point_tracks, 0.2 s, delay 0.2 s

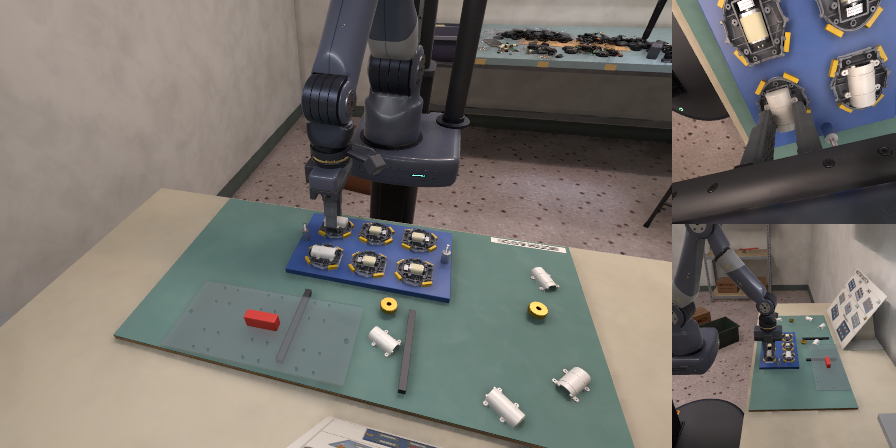R -4 -15 685, 3 78 63, -28 61 -74, 22. Base. Camera 476, -3 -77 -63
0: (330.5, 159.6, 0.610)
1: (335.8, 208.8, 0.701)
2: (329.7, 221.8, 0.670)
base: (0.000, 0.000, 0.000)

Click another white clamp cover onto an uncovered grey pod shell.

0: (331.1, 164.0, 0.616)
1: (334.8, 215.6, 0.698)
2: (331.9, 221.9, 0.684)
